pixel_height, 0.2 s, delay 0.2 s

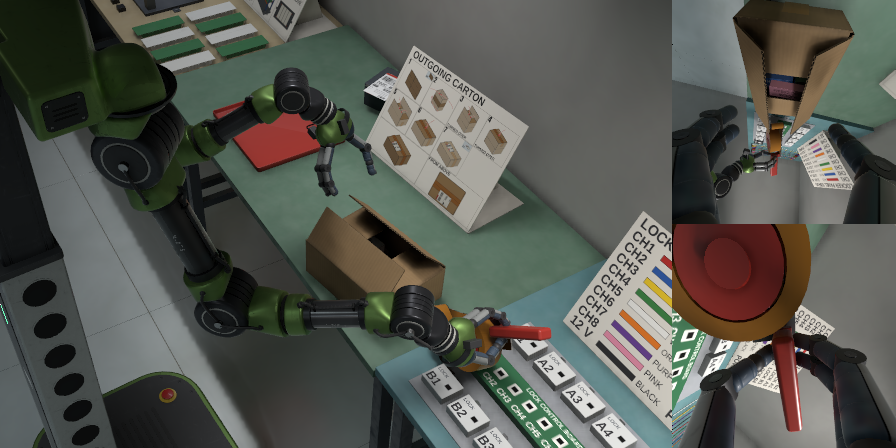R 330 1317 1083, 78 36 51, -9 -74 66, 15, tips 0 -16 145, 12 16 147, -12 17 146. L 48 1256 1458, 32 83 -46, 76 6 64, 100, tips 0 59 146, 12 -58 147, -12 -58 147. Base. Camera 1513, 1 69 72, 100 -1 0

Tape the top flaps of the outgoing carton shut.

R498329195504497496485t500529485i500474488m500474488 L349180251500500500501t500499500i500500500m500500500
